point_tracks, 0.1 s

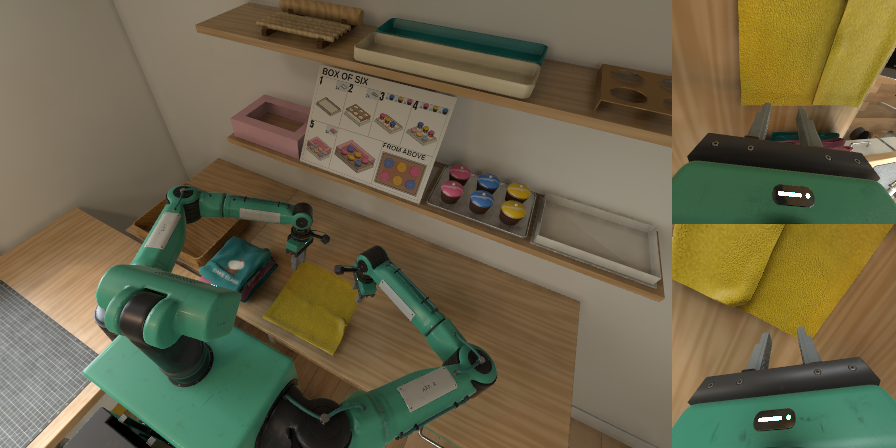R 73 236 1144, -17 62 76, -20 -78 59, 38. L -139 143 1232, -13 82 56, -46 45 -76, 38. Base. Camera 1091, 0 -66 -75
0: (364.9, 274.3, 1.052)
1: (358.5, 299.8, 1.127)
2: (354.4, 284.4, 1.161)
10: (299.7, 235.9, 1.164)
11: (292.9, 266.1, 1.210)
12: (301.6, 257.6, 1.254)
base: (0.000, 0.000, 0.000)

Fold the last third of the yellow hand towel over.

0: (363.5, 272.2, 1.064)
1: (357.6, 297.6, 1.138)
2: (355.7, 282.3, 1.174)
10: (300.0, 236.1, 1.169)
11: (294.3, 265.5, 1.220)
12: (302.9, 256.5, 1.263)
